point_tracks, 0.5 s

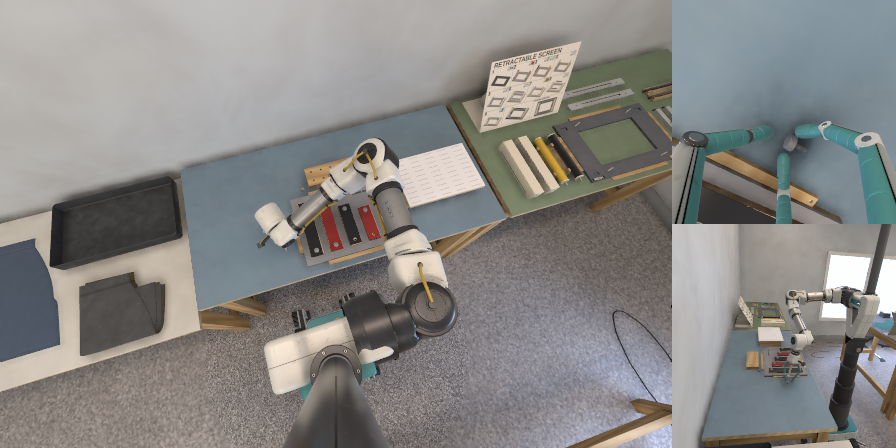R -215 54 1187, -4 25 97, -36 -90 22, 30, tips 0 -21 199, 19 11 199, -19 11 199. Base. Camera 1141, 0 -36 -93
0: (277.8, 229.6, 1.071)
1: (284.2, 242.0, 1.181)
2: (280.2, 230.7, 1.192)
3: (0.000, -0.021, 0.199)
4: (0.019, 0.011, 0.199)
5: (-0.019, 0.011, 0.199)
base: (0.000, 0.000, 0.000)

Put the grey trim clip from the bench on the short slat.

0: (278.0, 229.6, 1.072)
1: (283.7, 240.2, 1.184)
2: (281.0, 232.5, 1.192)
3: (0.000, -0.013, 0.199)
4: (0.011, 0.007, 0.199)
5: (-0.011, 0.006, 0.200)
